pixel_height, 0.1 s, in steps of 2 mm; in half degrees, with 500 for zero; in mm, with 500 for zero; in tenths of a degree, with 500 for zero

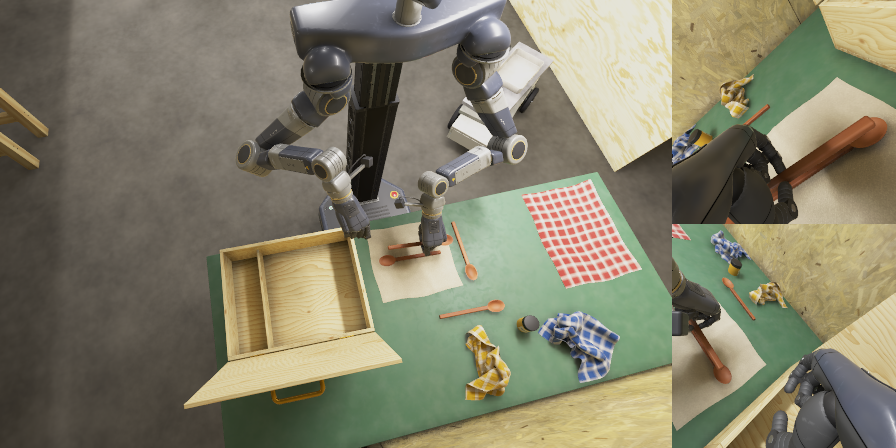R 56 978 398, 0 100 0, 55 0 -84, 12, tips 18 28 106, 17 66 108, 6 43 74, -10 40 66, -21 39 60. L 286 1144 406, 0 100 0, -16 0 99, 2, tips 17 -34 106, 18 -58 108, 6 -45 64, -10 -42 57, -22 -41 53. Base. Camera 2060, 0 92 39, 100 0 0

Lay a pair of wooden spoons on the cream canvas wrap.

R355227541500500500499t500501500i500500500m500500500r500500500l500500500 L416245448500500500498t500498499i501504498m500500500r500500500l500500500 B500500500
